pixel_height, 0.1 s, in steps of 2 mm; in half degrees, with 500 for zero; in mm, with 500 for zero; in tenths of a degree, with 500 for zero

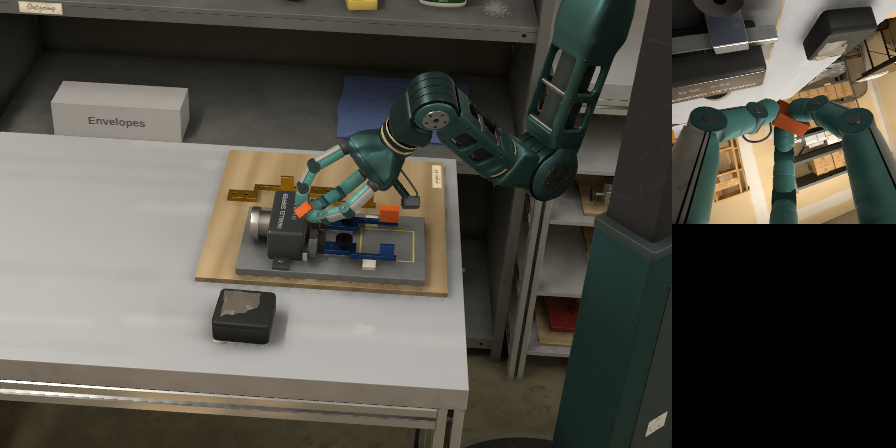R -5 901 1371, -77 58 -27, -19 -61 -77, 11, tips 0 -14 152, 12 7 152, -12 7 152. Base. Camera 1925, 2 56 83, 100 -3 0

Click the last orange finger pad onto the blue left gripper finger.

R323207512535472495489t500513493i482490489m517490489 B500500500
